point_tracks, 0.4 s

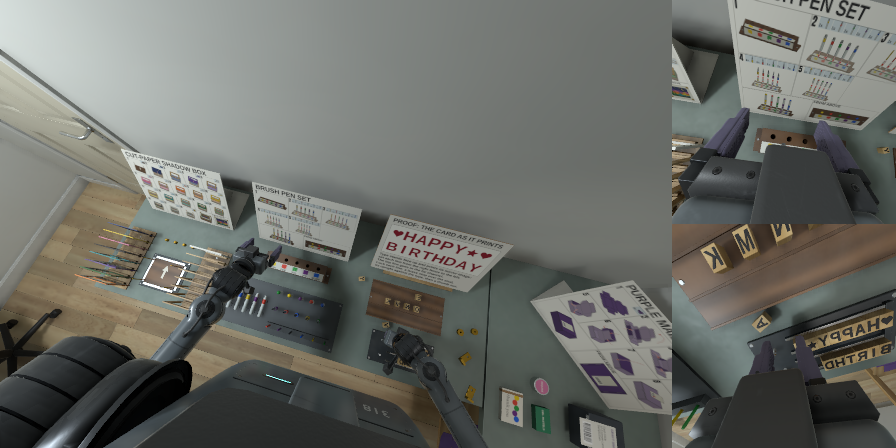R 215 434 854, 0 31 95, 90 42 -14, 33. L -250 79 792, 18 -38 91, 96 25 -8, 94. Base. Camera 1006, 0 -31 -95
0: (400.2, 342.8, 0.740)
1: (385.0, 333.3, 0.858)
2: (398.0, 340.1, 0.851)
10: (246.1, 264.1, 0.683)
11: (279.5, 249.6, 0.787)
12: (249.2, 241.3, 0.797)
base: (0.000, 0.000, 0.000)

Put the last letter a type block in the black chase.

0: (395.4, 331.9, 0.754)
1: (380.7, 327.7, 0.868)
2: (394.3, 326.8, 0.869)
